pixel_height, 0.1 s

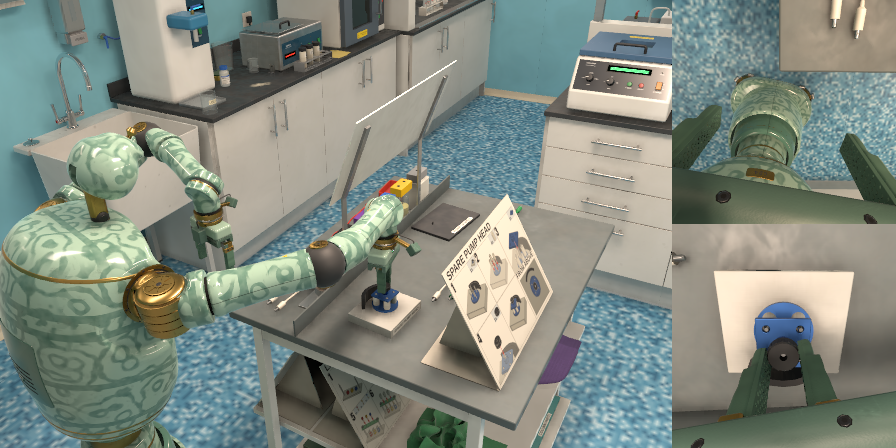R 84 932 1323, 0 100 0, -39 0 -92, 27. L -337 860 1342, 0 100 0, 71 0 -71, 110. Base. Camera 1030, -2 49 87, 100 4 0

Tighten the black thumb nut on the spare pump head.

R384284097500561500495 L215261169 B500500500
